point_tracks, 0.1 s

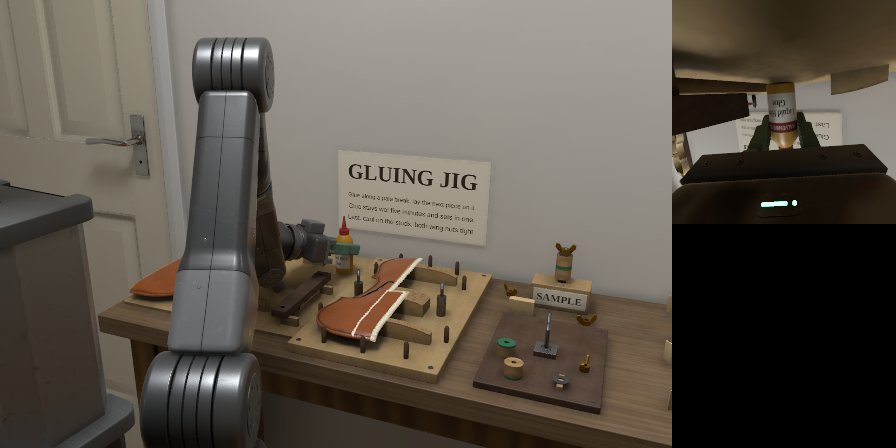R 22 45 1297, 78 8 62, -59 -25 77, 34. Base. Camera 507, -1 -95 -31
0: (297.3, 241.9, 1.222)
1: (354.1, 249.1, 1.276)
2: (338.0, 241.7, 1.317)
base: (0.000, 0.000, 0.000)

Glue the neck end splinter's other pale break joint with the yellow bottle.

0: (296.8, 231.2, 1.214)
1: (353.5, 239.5, 1.268)
2: (339.5, 231.5, 1.306)
